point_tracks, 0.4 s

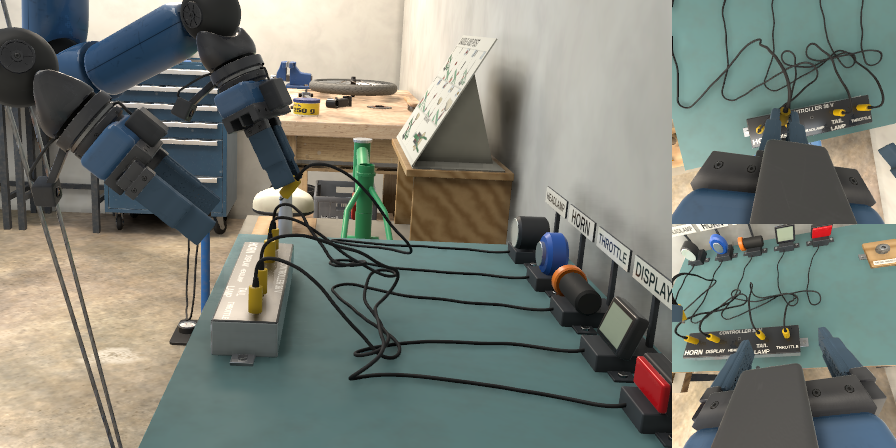R -138 -11 799, 75 62 24, 10 25 -96, 94. L -65 -61 992, 41 91 6, -36 22 -91, 13. Base. Camera 1201, 4 -97 -25
0: (104.1, 136.7, 0.771)
1: (203.3, 200.4, 0.854)
2: (195.9, 226.8, 0.744)
10: (244.5, 87.7, 0.985)
11: (278.5, 176.8, 0.977)
12: (289.4, 172.5, 1.007)
base: (0.000, 0.000, 0.000)

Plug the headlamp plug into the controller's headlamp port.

0: (103.8, 136.8, 0.771)
1: (203.2, 200.3, 0.854)
2: (195.6, 226.7, 0.745)
10: (211.0, 108.4, 0.968)
11: (259.8, 188.3, 0.944)
12: (269.1, 185.7, 0.961)
